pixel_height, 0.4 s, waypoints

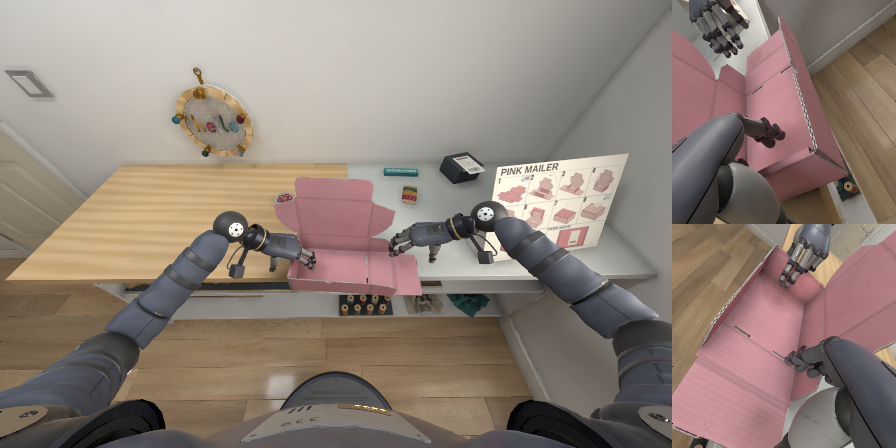R 223 565 353, -14 99 3, -98 -14 13, 96, tips 15 -13 123, 21 105 124, 4 107 124, -13 108 121, -27 102 104. L -130 587 330, 2 100 5, -99 3 -10, 96, tips 15 12 123, 23 -106 124, 6 -106 126, -10 -40 62, -21 -39 59. Base. Head 0 50. Camera 633, 0 76 65, 100 0 0

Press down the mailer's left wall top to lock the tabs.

R410255066500500500500t500500500i500501500r500500500l499503498 L290268040494500503499t500500500i500500500m499500500r500499506l500500500 B500500500 E501500
